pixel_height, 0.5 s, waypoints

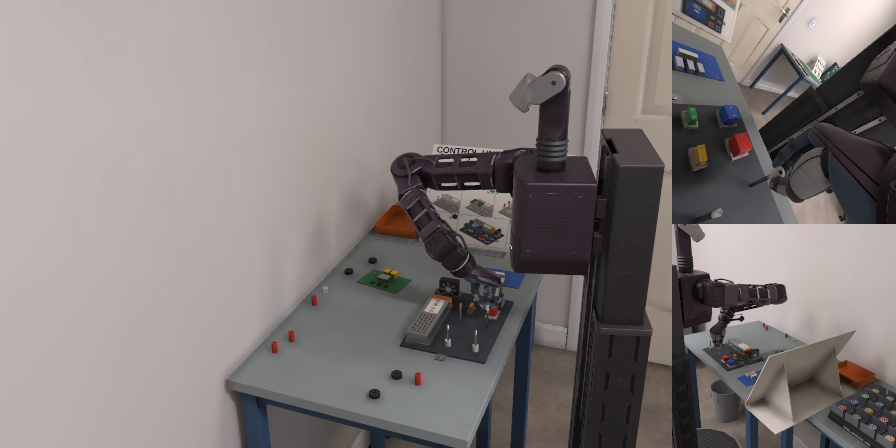R 314 918 1536, 9 99 -7, 99 -9 8, 6, tips 11 28 104, 20 48 105, 5 46 106, -8 36 47, -18 35 43. Base. Camera 992, -2 41 91, 100 5 0

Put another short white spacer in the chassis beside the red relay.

R486305068500500500494t500509497i499495498m500495498r500499500l500500500 B500500500
